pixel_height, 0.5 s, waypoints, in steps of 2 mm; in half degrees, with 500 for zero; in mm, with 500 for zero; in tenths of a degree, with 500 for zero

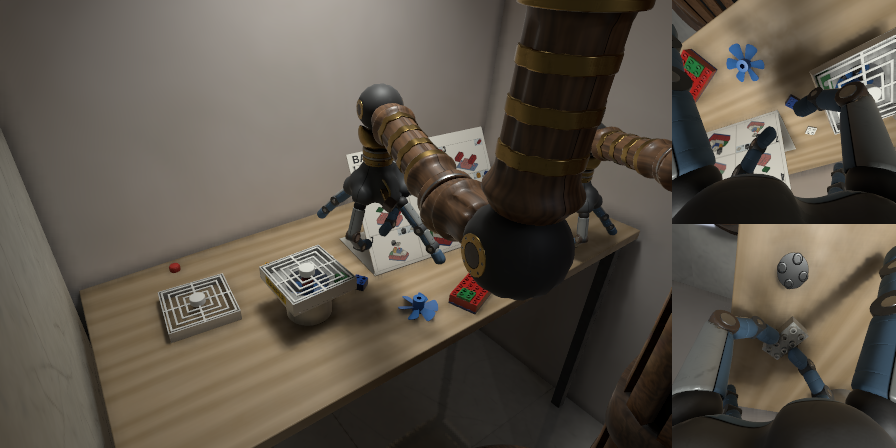R 585 656 1000, 0 100 0, -12 0 99, 25, tips 0 -23 163, 142 0 161, 0 22 163, -143 0 160. L 74 513 788, 0 100 0, -62 0 -78, 41, tips 0 31 163, 146 0 157, 0 -30 162, -146 0 158. Base. Camera 1432, -1 51 86, 100 2 0

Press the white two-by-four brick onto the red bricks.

R560235394500499500485t500506496i495500505m500491495r507500506 L375240460500500500501t500500500i500500500m500500500r500500500 B500500500
